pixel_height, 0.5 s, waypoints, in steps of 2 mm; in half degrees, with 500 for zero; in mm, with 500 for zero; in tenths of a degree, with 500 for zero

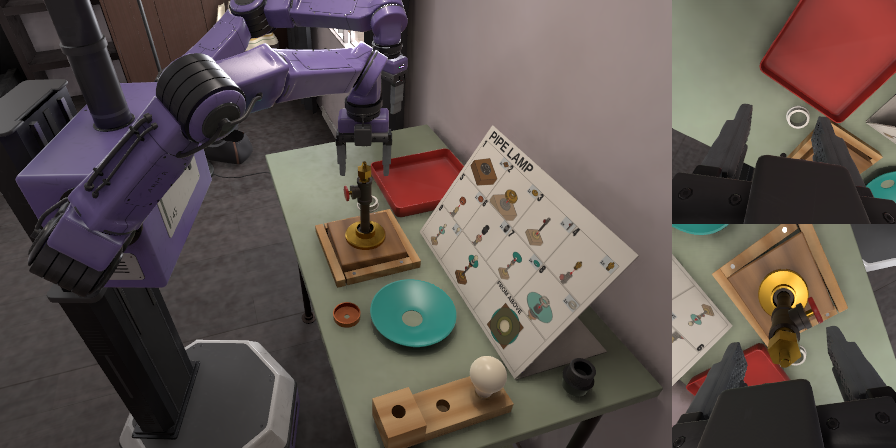R 31 554 826, 0 100 0, -100 0 8, 78. L 97 553 1107, 0 100 0, 65 0 -76, 59. Base. Camera 1545, -3 65 76, 100 5 0

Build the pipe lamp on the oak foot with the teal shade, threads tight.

R361165504 L385102496 B500500500
